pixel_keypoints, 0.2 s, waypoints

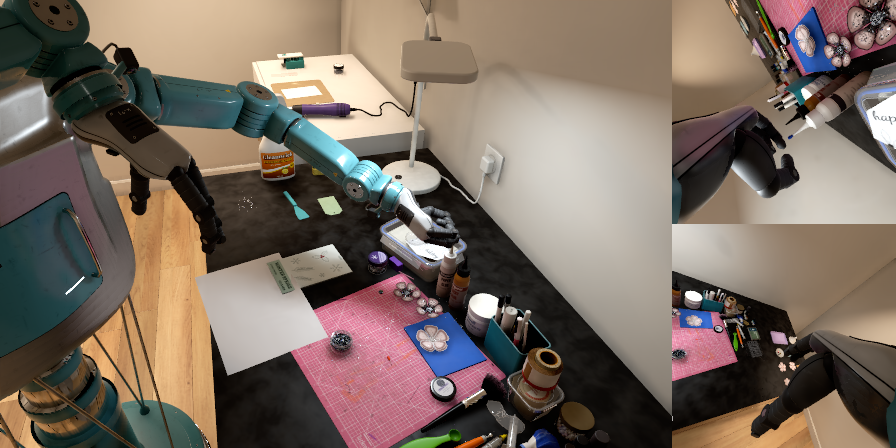R -183 -4 522, 0 80 60, 87 30 -40, 96, tips 15 -12 123, 21 106 124, 4 106 125. L 253 10 955, 96 11 25, -12 -66 74, 4, tips 18 -33 106, 18 -61 108, 6 -43 74. Camera 754, 0 -80 -60

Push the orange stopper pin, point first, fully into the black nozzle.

R314347500 L566496495616497500621512495t500500500i500499500m500500500
